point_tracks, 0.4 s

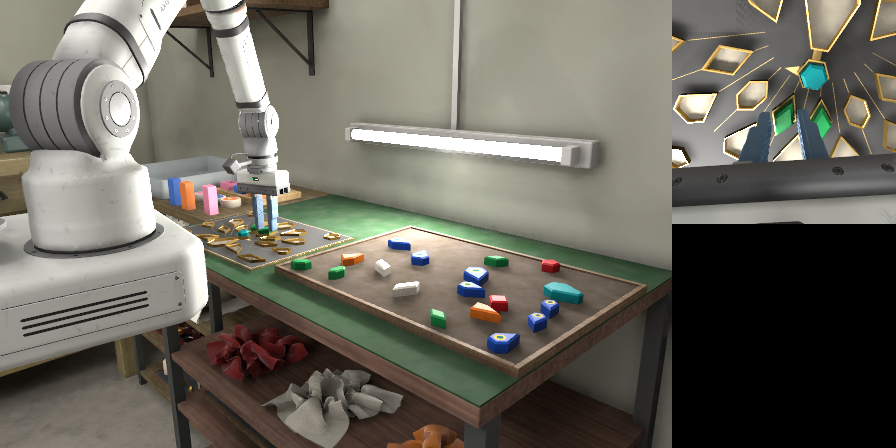R -155 1 1222, 4 96 27, -84 -12 53, 26. Base. Camera 355, -3 -96 -27
0: (261.2, 169.9, 1.189)
1: (273.4, 224.7, 1.210)
2: (257.1, 222.2, 1.234)
base: (0.000, 0.000, 0.000)

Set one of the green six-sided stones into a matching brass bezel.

0: (269.3, 156.1, 1.137)
1: (281.4, 213.8, 1.156)
2: (265.1, 211.2, 1.183)
